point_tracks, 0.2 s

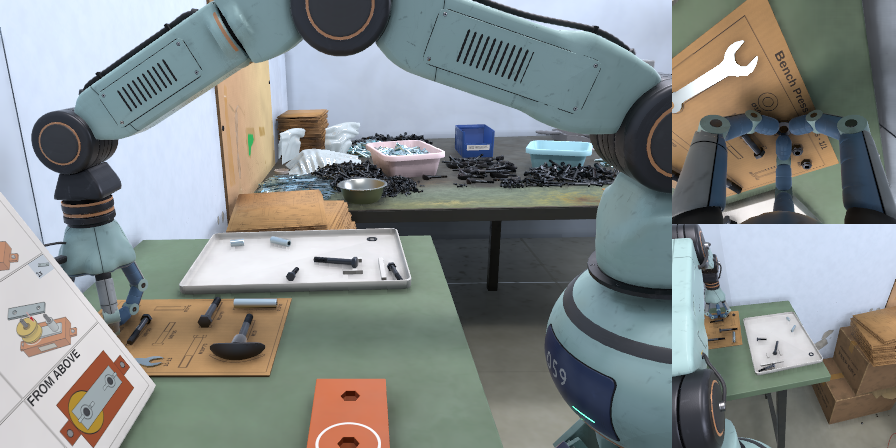R -298 139 743, 4 95 30, -49 -24 84, 14, tips 0 -15 132, 13 7 132, -13 7 132. Base. Camera 351, -3 -95 -30
0: (93.8, 242.2, 0.707)
1: (110.6, 333.4, 0.729)
2: (106.6, 323.1, 0.757)
3: (0.000, -0.015, 0.132)
4: (0.013, 0.007, 0.132)
5: (-0.013, 0.007, 0.132)
base: (0.000, 0.000, 0.000)

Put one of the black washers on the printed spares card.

0: (93.8, 242.1, 0.707)
1: (109.7, 331.1, 0.735)
2: (107.4, 325.0, 0.751)
3: (0.000, -0.014, 0.132)
4: (0.011, 0.006, 0.131)
5: (-0.011, 0.006, 0.131)
